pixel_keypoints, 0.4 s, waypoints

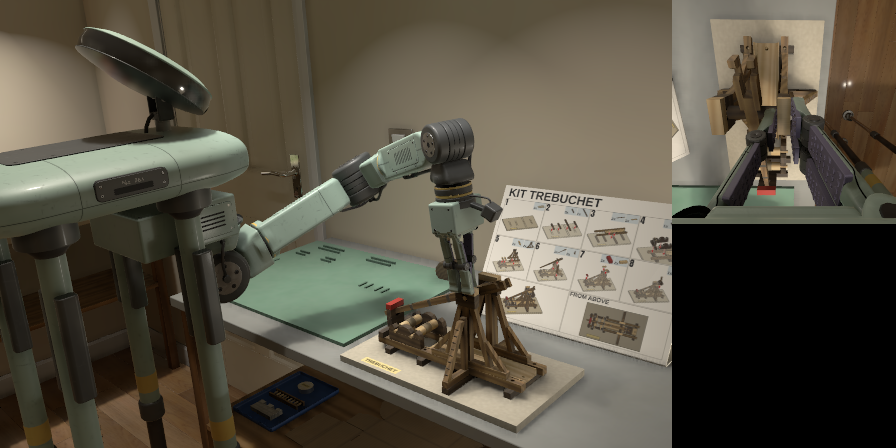R 225 99 1150, 16 97 20, -71 25 -66, 13. Base. Camera 1454, -8 -96 -28

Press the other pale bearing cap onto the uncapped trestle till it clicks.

R619485500635578505619591497 B500500500
